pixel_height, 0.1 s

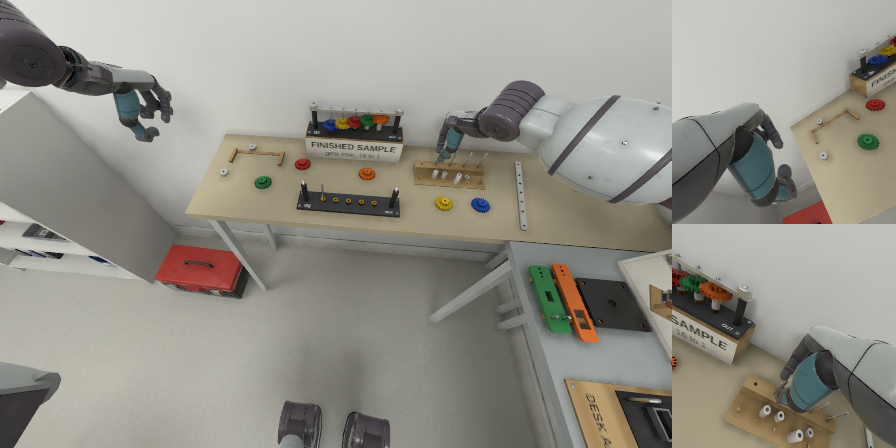R 309 504 571, -8 100 6, 10 -5 99, 3, tips 21 42 153, 24 77 154, 9 54 92. L -408 372 502, -1 100 1, -10 1 -100, 18, tips 24 -31 133, 26 -85 136, 9 -54 93. Base. Camera 578, 0 84 54, 100 0 0

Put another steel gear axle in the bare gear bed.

R440154065500500500497t501508498i501493498m500499496 L160128206500500500501t500499499i500500500m499500500 B500500500
